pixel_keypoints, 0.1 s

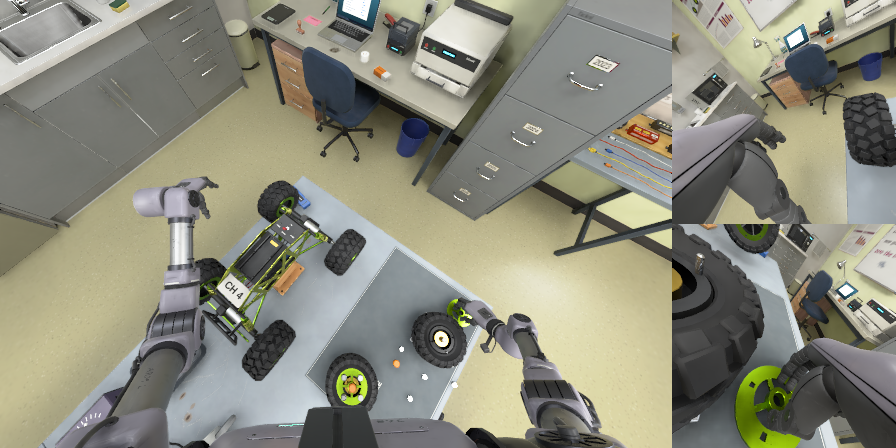R 528 371 938, 0 36 93, -39 -86 33, 35, tips 15 22 124, 23 72 126, 5 72 126, -11 40 66, -27 38 60. L -439 -83 783, 0 36 93, 4 93 -36, 96, tips 15 12 123, 26 -105 124, 5 -106 125, -16 -106 122, -40 -102 103. Base. Camera 1773, 0 -36 -93

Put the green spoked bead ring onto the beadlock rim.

R640631504627638506621623501t500502500i499495500m500495500r500500499l500500500 L354436500371486500377442500 B500500500
